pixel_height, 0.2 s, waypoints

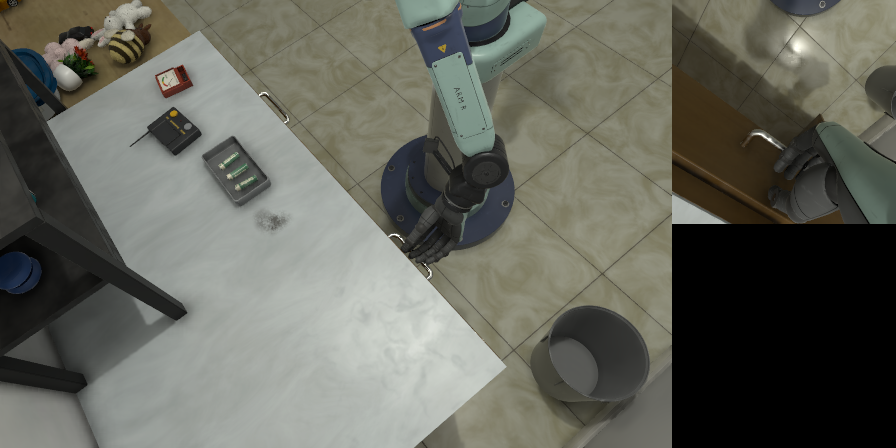R 42 853 355, -74 38 -56, 30 93 23, 15, tips 15 32 124, 21 62 126, 4 62 125, -12 63 121, -28 65 110. Camera 940, -11 89 44, 99 12 0

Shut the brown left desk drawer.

R415238103500500500581t500436489i500532500m500535500r500527501l499528499
